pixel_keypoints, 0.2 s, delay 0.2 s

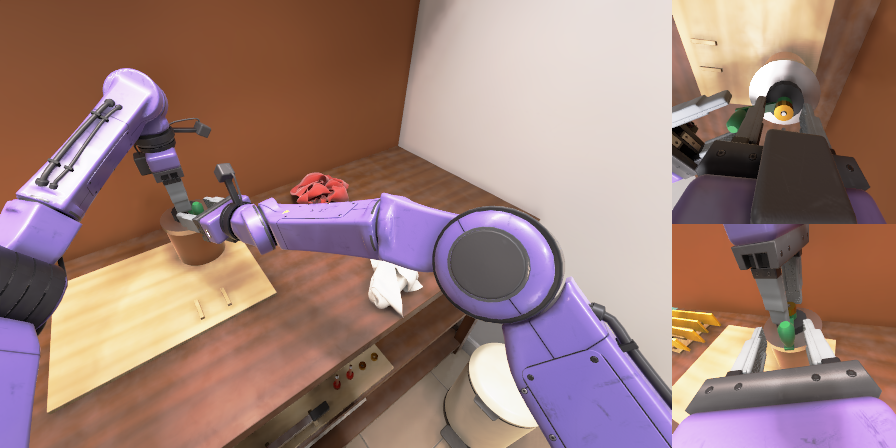R -282 -25 589, -81 -14 56, 54 -55 64, 52. L -336 -54 624, 0 76 65, -50 -56 66, 50. Base. Camera 531, 0 -76 -65

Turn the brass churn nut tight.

R404492482352496484381468485 L320374481341443484345467483 B500500500
